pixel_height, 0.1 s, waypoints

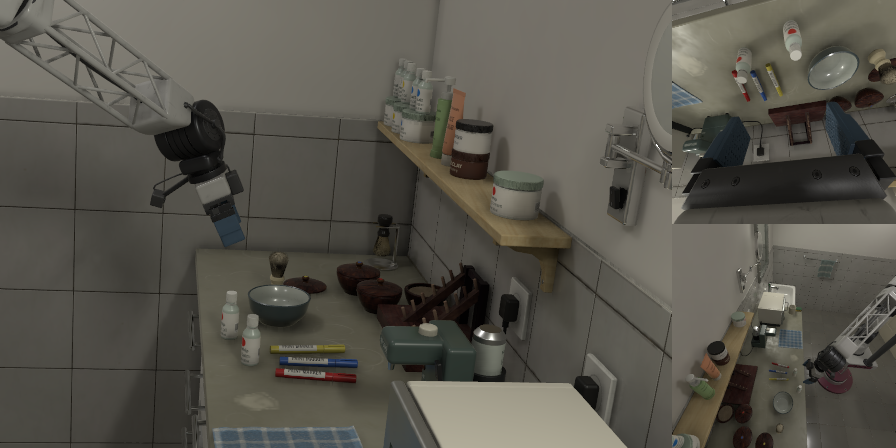R -143 491 1650, 42 90 7, -16 0 99, 94. Camera 713, 2 27 96, 100 -9 0

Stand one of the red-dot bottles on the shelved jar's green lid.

R211252166499500500500
